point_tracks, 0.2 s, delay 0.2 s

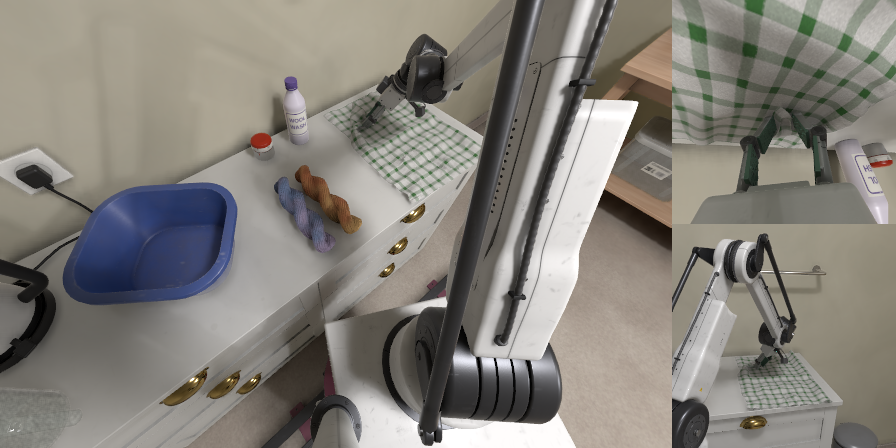R 107 -341 846, -47 29 83, -36 80 -48, 27. Camera 1386, 0 -52 -86
0: (391.2, 93.3, 0.746)
1: (369.6, 115.1, 0.858)
2: (365.4, 123.7, 0.835)

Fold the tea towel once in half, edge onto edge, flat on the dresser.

0: (391.2, 93.3, 0.746)
1: (369.2, 116.0, 0.855)
2: (365.8, 122.7, 0.838)
